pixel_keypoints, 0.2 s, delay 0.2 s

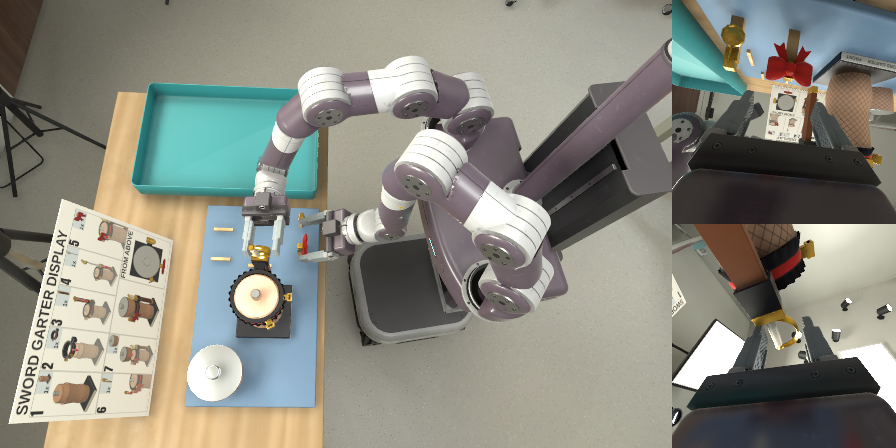R -153 51 925, -2 82 -57, 100 -3 -8, 50. L -71 38 1061, -84 19 51, 0 94 -35, 80. Base. Camera 1942, 6 -34 -94

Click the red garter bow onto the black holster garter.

R432461503408529504444528503 L511511510469555510470495509 B500500500
